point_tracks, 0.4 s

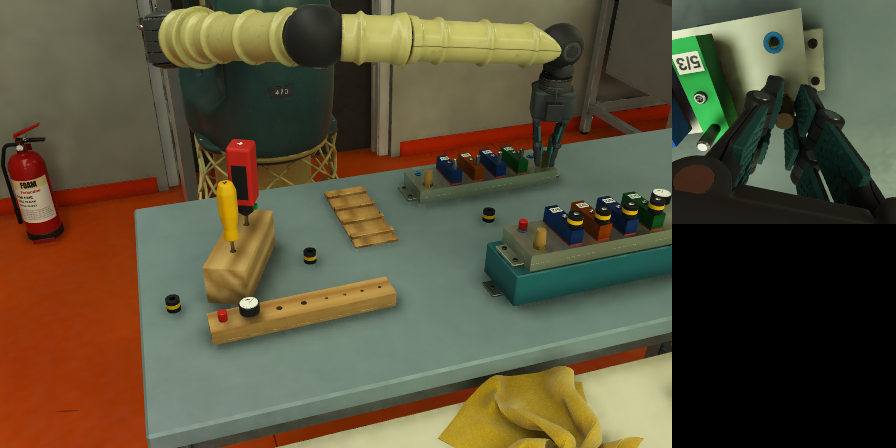R 441 -148 1408, 3 85 52, 99 7 -16, 13. Base. Camera 677, -2 -85 -52
0: (551.5, 99.5, 1.345)
1: (535.3, 152.9, 1.410)
2: (551.5, 153.6, 1.405)
base: (0.000, 0.000, 0.000)

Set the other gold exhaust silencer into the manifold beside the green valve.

0: (551.3, 100.9, 1.347)
1: (539.6, 152.9, 1.417)
2: (546.9, 156.3, 1.402)
